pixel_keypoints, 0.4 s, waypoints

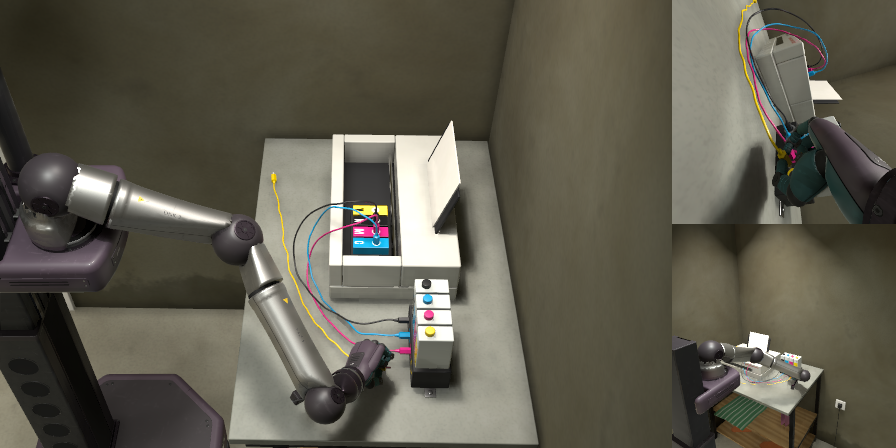R 100 300 1658, 61 35 71, 5 -91 40, 1, tips 19 35 106, 19 58 107, 6 45 63, -11 44 55, -22 42 51. Base. Camera 1448, 0 -69 -73

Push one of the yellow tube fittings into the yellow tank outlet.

R528694501561717503562707501t501520487i504481486m500500500r500500500l500500500 B500500500
